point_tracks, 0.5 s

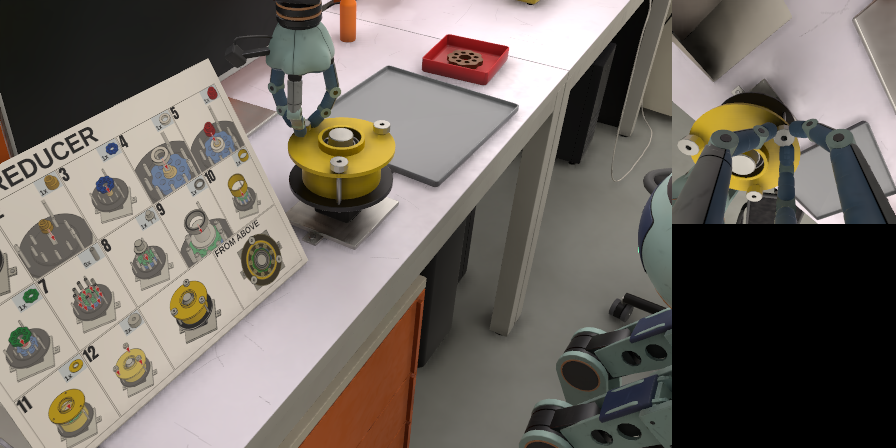R -48 -148 1034, 0 79 61, 17 -61 78, 19, tips 0 -18 146, 16 6 146, -13 11 146. Base. Camera 657, 0 -79 -61
0: (299.1, 41.2, 0.961)
1: (299.2, 126.8, 1.019)
2: (304.6, 113.5, 1.049)
3: (0.000, -0.018, 0.146)
4: (0.016, 0.006, 0.146)
5: (-0.013, 0.011, 0.146)
base: (0.000, 0.000, 0.000)

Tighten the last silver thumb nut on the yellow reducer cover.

0: (298.4, 41.4, 0.961)
1: (294.2, 121.0, 1.033)
2: (308.2, 118.9, 1.037)
3: (0.001, -0.004, 0.140)
4: (-0.002, 0.007, 0.138)
5: (-0.004, -0.007, 0.138)
